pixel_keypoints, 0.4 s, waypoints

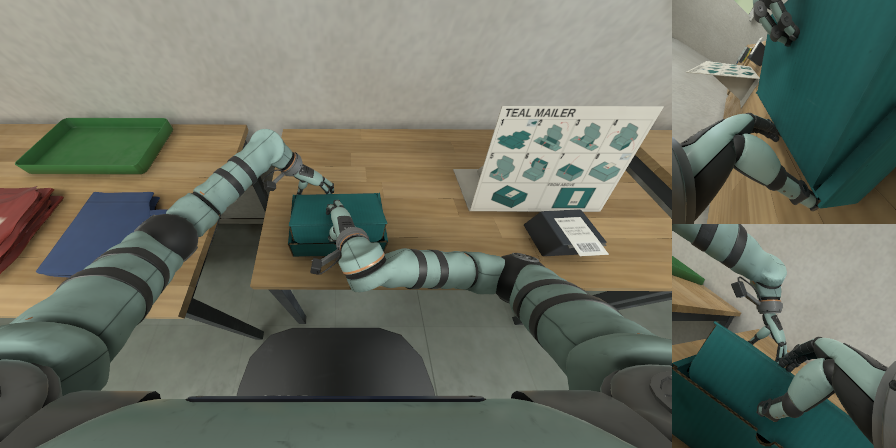R -13 0 560, -27 13 95, -3 -99 13, 52, tips 13 6 105, 18 69 105, 4 73 105. L -66 -91 688, 0 45 89, -100 -2 0, 81, tips 13 9 104, 18 -85 105, 4 -88 105. Base. Head 0 52. Camera 595, 0 -53 -85

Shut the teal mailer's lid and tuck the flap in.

R508493505493532496493485508t500499500i500501500m500501500 L474415500462454500494455500t500500500i501502502m500500500 B500500500
